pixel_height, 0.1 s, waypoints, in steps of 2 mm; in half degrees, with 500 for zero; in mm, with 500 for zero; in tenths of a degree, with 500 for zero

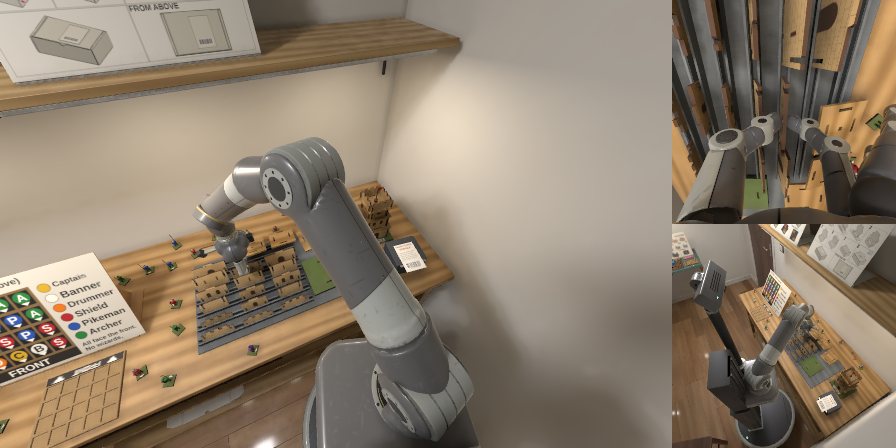R -325 751 435, 0 100 0, -39 0 92, 3, tips 0 -14 176, 30 125 157, 0 12 178, -30 125 157. Base. Camera 1644, 0 77 64, 100 0 0

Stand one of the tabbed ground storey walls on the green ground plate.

R244264448500500500497t500508496i500495505m500488494r500495505 B500500500
